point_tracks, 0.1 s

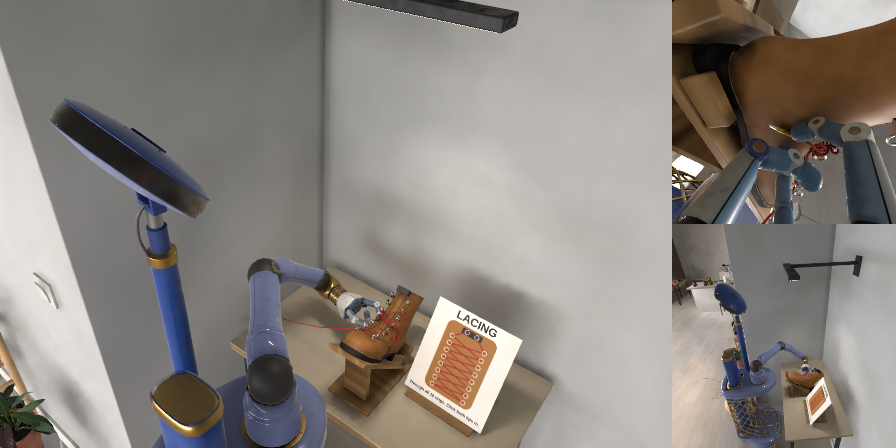R 119 317 1686, 68 52 -52, 11 -77 -63, 25, tips 0 27 98, 15 9 132, -16 9 132. Base. Camera 2174, 2 -82 -57
0: (347.1, 302.8, 1.748)
1: (372.8, 331.0, 1.700)
2: (375.1, 321.4, 1.672)
3: (0.000, 0.027, 0.098)
4: (0.015, 0.009, 0.132)
5: (-0.016, 0.009, 0.132)
base: (0.000, 0.000, 0.000)

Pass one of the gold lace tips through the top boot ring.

0: (347.1, 302.9, 1.748)
1: (372.8, 331.1, 1.700)
2: (375.2, 321.4, 1.672)
3: (0.000, 0.027, 0.097)
4: (0.016, 0.009, 0.132)
5: (-0.016, 0.008, 0.132)
